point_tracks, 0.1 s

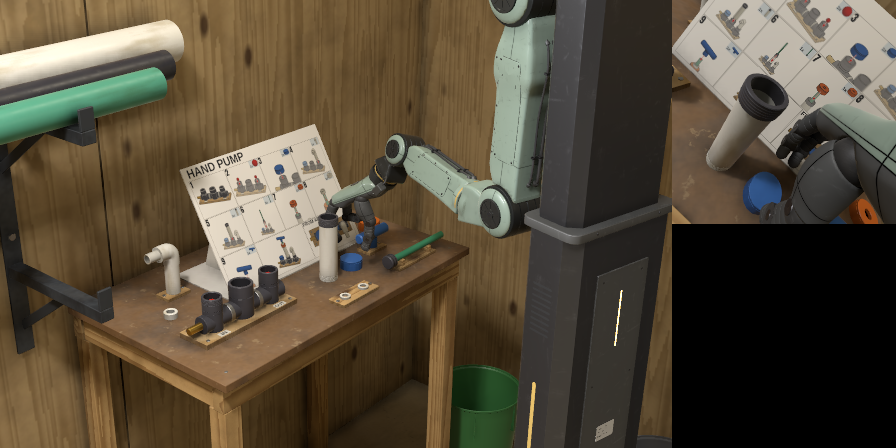R 32 37 2319, 0 92 40, -86 -20 46, 58, tips 19 17 149, 30 95 150, 8 94 150, -14 49 80. Base. Camera 1801, 0 -92 -40
0: (349.7, 189.9, 2.271)
1: (364.4, 242.9, 2.301)
2: (334.5, 235.7, 2.337)
3: (0.019, 0.017, 0.149)
4: (0.030, 0.095, 0.150)
5: (0.008, 0.094, 0.150)
6: (-0.014, 0.049, 0.080)
base: (0.000, 0.000, 0.000)

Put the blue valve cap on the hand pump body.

0: (349.7, 193.7, 2.275)
1: (364.4, 246.6, 2.304)
2: (334.4, 239.3, 2.341)
4: (0.031, 0.095, 0.150)
